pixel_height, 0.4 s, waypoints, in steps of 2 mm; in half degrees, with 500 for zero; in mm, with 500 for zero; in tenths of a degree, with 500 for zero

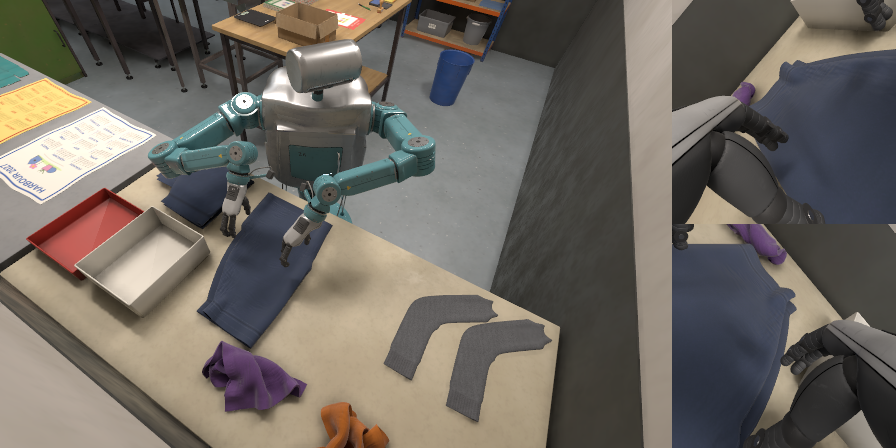R -246 800 612, 0 100 2, -35 2 -94, 81, tips 15 -2 124, 21 95 125, 4 95 125. L -62 799 514, -2 100 -1, 64 2 77, 80, tips 15 0 124, 20 -94 127, 4 -95 126. Base. Camera 1684, 6 79 61, 100 -7 0

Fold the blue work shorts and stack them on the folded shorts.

R243224435498520500499t500500500i500500500m500500500 L299257435502483498495t500497501i501494498m500501500 B500500500
